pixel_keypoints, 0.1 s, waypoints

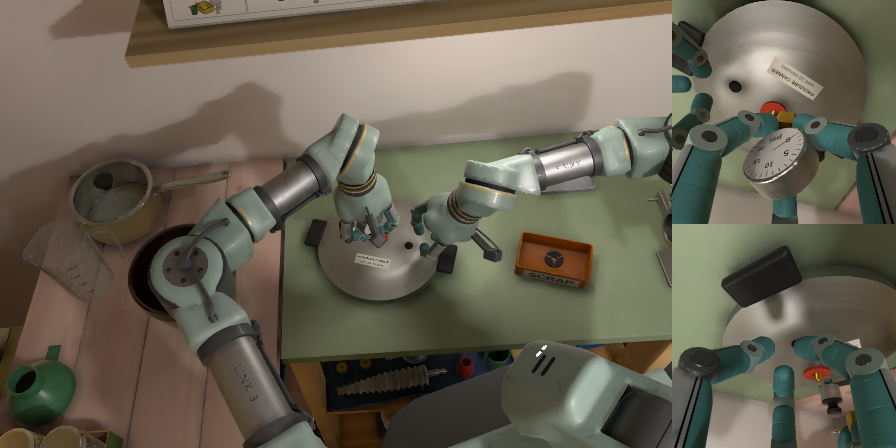R 166 24 1055, -24 33 91, -94 16 -30, 19, tips 0 -17 147, 15 9 147, -15 8 146. L 60 7 1021, 18 49 86, -69 68 -24, 15, tips 0 17 146, 13 -6 146, -14 -7 146. Base. Camera 962, -10 -57 -82

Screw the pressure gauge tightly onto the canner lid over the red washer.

R648509503619525505599535499t500500500i500500500m500500500 L531440528538497528546486524t500482490i487513491m510509494 B500500500
